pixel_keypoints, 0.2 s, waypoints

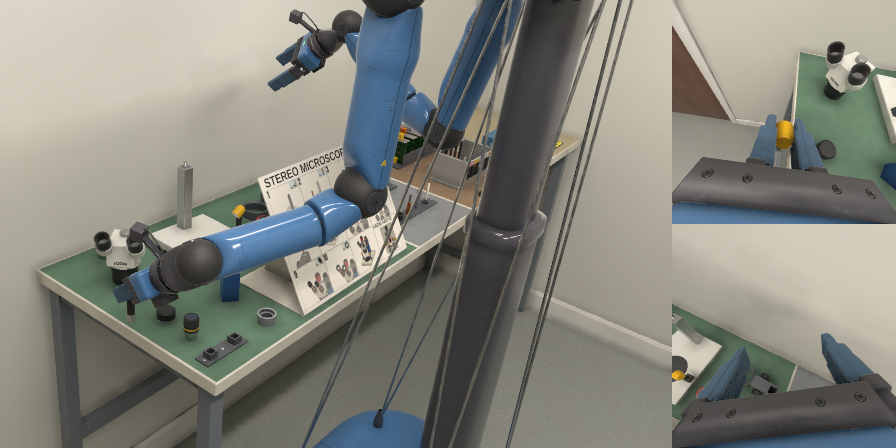R -141 -376 1762, -76 34 56, 14 -74 65, 94. L -377 121 1293, -70 27 66, 59 -30 75, 22. Base. Camera 857, 11 -88 -46

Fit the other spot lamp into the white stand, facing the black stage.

R476237500436294500445252500 L326576501296595495287601508
